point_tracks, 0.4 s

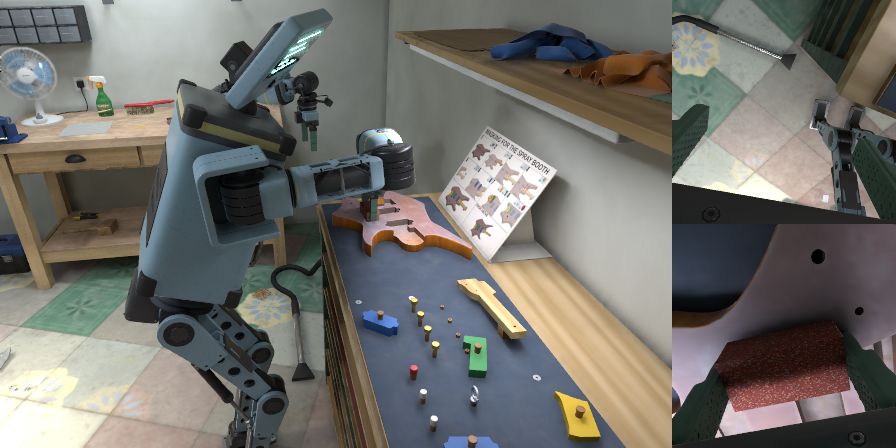R 102 -42 1461, 2 89 46, -21 -45 87, 79. L -95 -290 1692, 3 89 46, 31 43 -85, 110. Base. Camera 711, -2 -89 -46
0: (368.7, 172.9, 1.406)
1: (372.7, 216.3, 1.419)
2: (363.9, 202.7, 1.504)
10: (306.6, 108.2, 1.636)
11: (313.3, 147.2, 1.637)
12: (303.9, 136.6, 1.747)
base: (0.000, 0.000, 0.000)

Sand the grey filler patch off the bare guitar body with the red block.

0: (371.8, 179.9, 1.375)
1: (375.3, 223.4, 1.392)
2: (367.0, 210.6, 1.469)
10: (306.9, 108.1, 1.634)
11: (313.6, 147.1, 1.634)
12: (304.2, 136.5, 1.745)
base: (0.000, 0.000, -0.001)
